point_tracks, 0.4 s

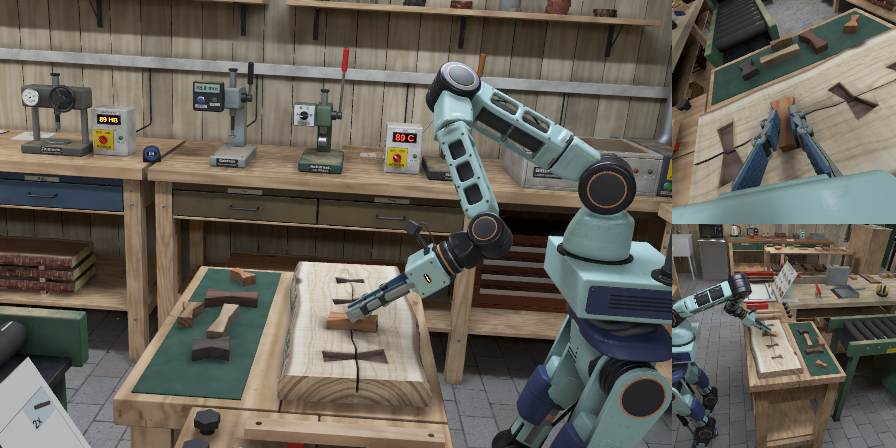R 43 160 1272, -82 50 26, 16 -24 96, 19. Base. Camera 1477, 6 -96 -29
0: (412.3, 277.5, 1.240)
1: (356.5, 311.8, 1.253)
2: (359.2, 304.4, 1.290)
base: (0.000, 0.000, 0.000)

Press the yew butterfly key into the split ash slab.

0: (413.6, 285.4, 1.241)
1: (357.3, 315.8, 1.263)
2: (358.8, 311.2, 1.284)
